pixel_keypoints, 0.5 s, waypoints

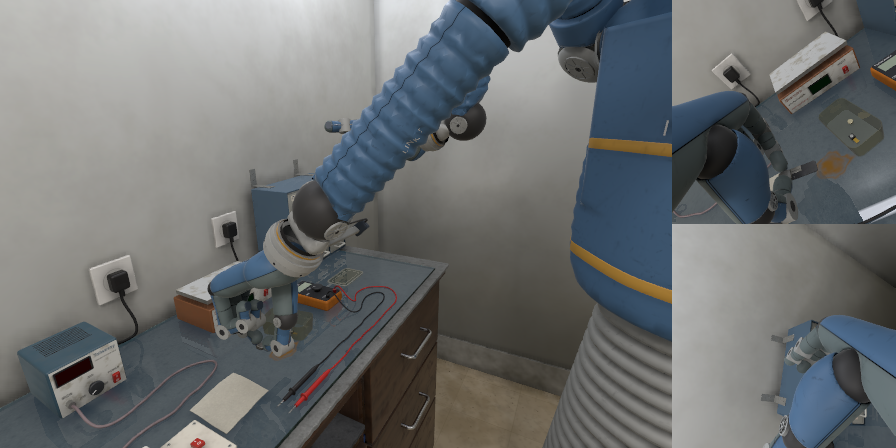R 5 -211 942, -99 4 10, 11 12 99, 154, tips 26 -17 196, 37 167 199, 7 168 200, -22 168 194. L -135 220 671, -3 96 27, 86 16 -48, 0, tips 29 -57 176, 33 -92 179, 11 -72 102, -19 -69 90. Camera 458, -5 -95 -30

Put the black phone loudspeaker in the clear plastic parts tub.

R549369500 L445550579435644550427635561t501493497i501507496m500500500r500500500
